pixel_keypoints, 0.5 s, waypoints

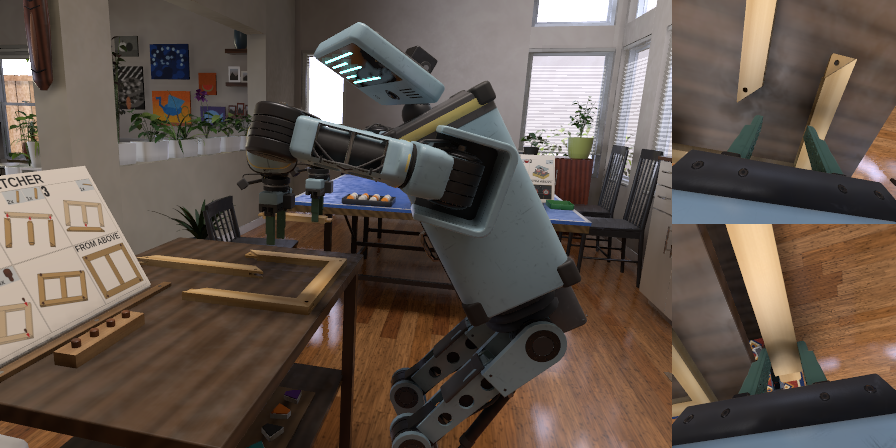R -58 -23 1501, -4 98 22, 24 -20 95, 37. L -153 33 1225, -3 98 22, 24 -20 95, 58. Base. Camera 1201, 3 -98 -21

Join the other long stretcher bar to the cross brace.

R481430500480488512481487489 L397452474405519478389530470
